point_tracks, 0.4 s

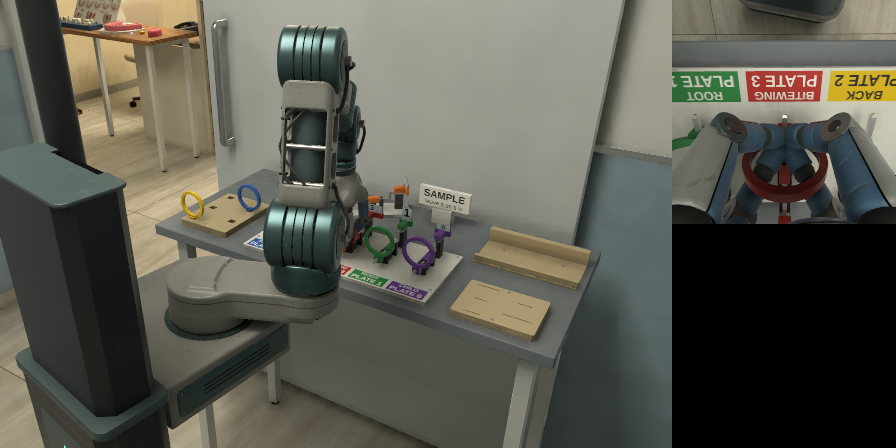R 13 30 1314, 1 87 49, -24 -48 85, 3, tips 0 -12 155, 12 0 155, 0 10 155, -10 0 155. Base. Camera 682, 1 -89 -45
0: (340.6, 186.8, 1.255)
1: (342.4, 239.7, 1.304)
2: (339.8, 234.4, 1.324)
3: (0.000, -0.012, 0.155)
4: (0.012, 0.000, 0.155)
5: (0.000, 0.010, 0.155)
6: (-0.010, 0.000, 0.155)
base: (0.000, 0.000, 0.000)

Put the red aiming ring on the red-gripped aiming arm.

0: (341.1, 186.4, 1.256)
1: (342.8, 238.8, 1.307)
2: (340.5, 234.1, 1.324)
3: (0.000, 0.004, 0.145)
4: (-0.015, 0.000, 0.136)
5: (0.000, -0.016, 0.135)
6: (0.017, 0.000, 0.135)
